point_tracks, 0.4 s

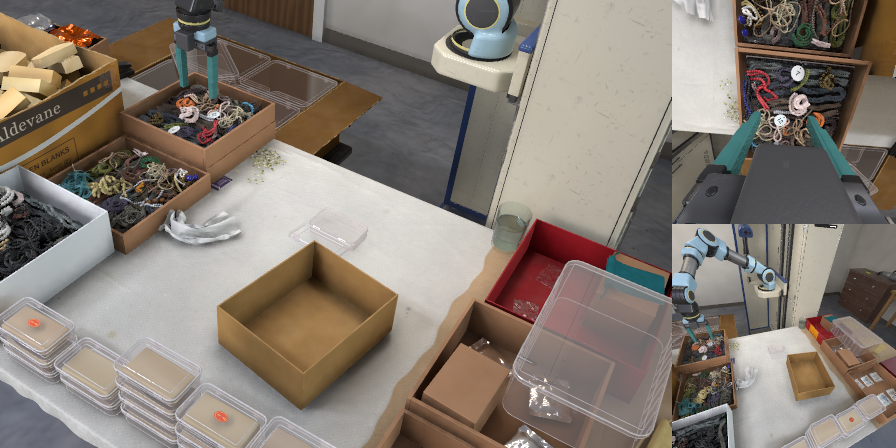R -293 -292 1454, -7 77 64, -85 -38 36, 68. Camera 896, 8 -77 -64
0: (194.1, 32.2, 1.378)
1: (213.7, 92.0, 1.438)
2: (181.5, 79.2, 1.470)

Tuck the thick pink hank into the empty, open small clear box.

0: (179.2, 28.0, 1.429)
1: (198.5, 85.9, 1.490)
2: (167.7, 73.5, 1.522)
